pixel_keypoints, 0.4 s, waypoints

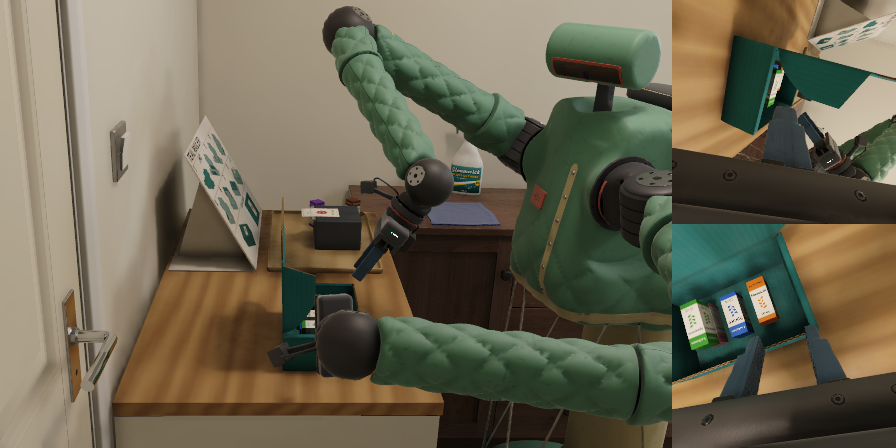R 46 84 1367, -58 76 28, 9 -28 96, 42. L -21 159 1116, -19 4 98, -3 -100 3, 0. Camera 647, 4 -94 -33

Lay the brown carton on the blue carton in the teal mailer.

R547447597517524603524513598 L500666500
